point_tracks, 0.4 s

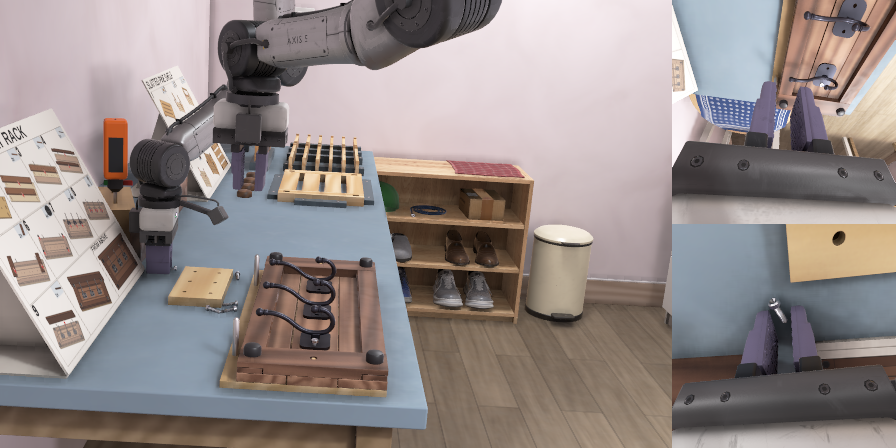R -298 67 1448, -6 96 26, 7 26 -96, 17. L -117 -60 1160, -7 97 25, 100 7 1, 18. Base. Camera 462, 6 -97 -25
0: (158.7, 193.7, 1.417)
1: (159.6, 259.8, 1.466)
2: (156.9, 266.4, 1.431)
10: (252.0, 88.8, 1.131)
11: (262.2, 179.1, 1.161)
12: (234.4, 177.2, 1.160)
base: (0.000, 0.000, 0.000)

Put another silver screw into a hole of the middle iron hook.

0: (158.8, 193.8, 1.417)
1: (159.6, 259.9, 1.465)
2: (156.9, 266.6, 1.430)
10: (245.9, 87.7, 1.139)
11: (256.3, 177.4, 1.169)
12: (228.6, 175.5, 1.169)
